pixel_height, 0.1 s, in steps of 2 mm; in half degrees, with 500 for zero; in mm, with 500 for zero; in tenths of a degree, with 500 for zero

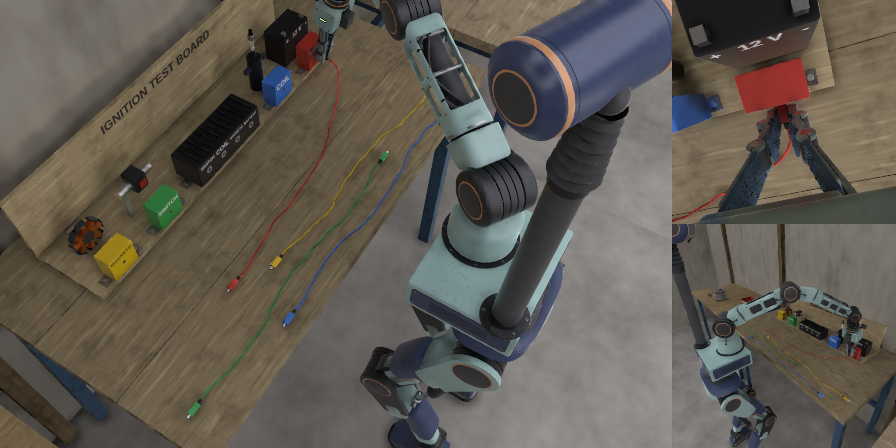R -30 1196 1331, -18 98 10, 53 1 85, 12. Base. Camera 2078, 0 83 56, 100 0 0

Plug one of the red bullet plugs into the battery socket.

R323052440500500500488 B500500500
